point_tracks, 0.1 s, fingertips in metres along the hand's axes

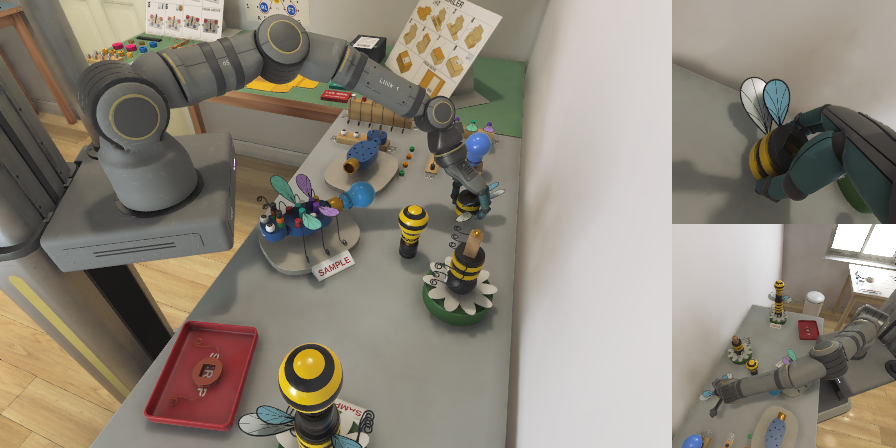R 285 -37 822, 8 68 73, 65 52 -55, 45, tips 12 11 105, 20 68 105, 6 68 105. Base. Camera 594, -2 -72 -70
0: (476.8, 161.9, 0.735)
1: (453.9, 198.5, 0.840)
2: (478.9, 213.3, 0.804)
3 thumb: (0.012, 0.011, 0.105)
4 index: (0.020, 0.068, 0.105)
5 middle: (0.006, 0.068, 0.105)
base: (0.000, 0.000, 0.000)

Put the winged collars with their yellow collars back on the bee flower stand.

0: (478.4, 156.4, 0.725)
1: (457.6, 195.9, 0.826)
2: (477.4, 207.2, 0.799)
3 thumb: (0.013, 0.023, 0.103)
4 index: (0.019, 0.062, 0.105)
5 middle: (0.006, 0.062, 0.104)
